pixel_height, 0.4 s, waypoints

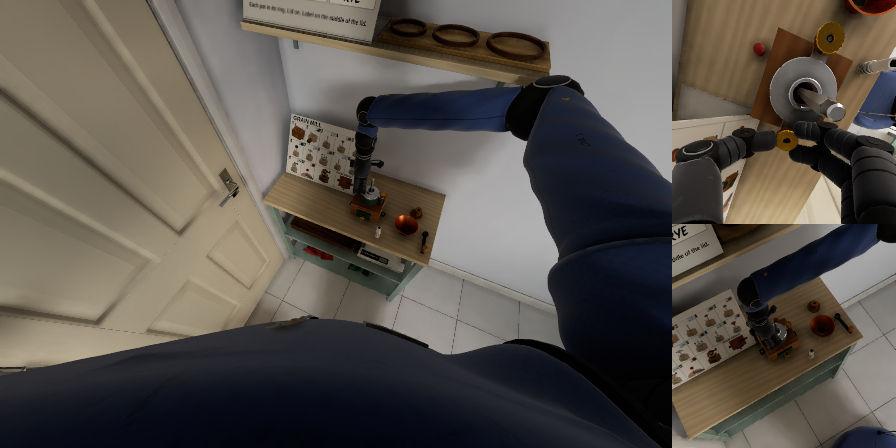R 103 790 674, -1 100 -1, -12 -1 -99, 15, tips 0 -20 158, 15 19 160, -15 17 160. Base. Camera 929, 0 86 52, 100 0 0

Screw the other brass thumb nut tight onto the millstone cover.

R359186140500596500486t500503498i500495498m500498499 B500500500
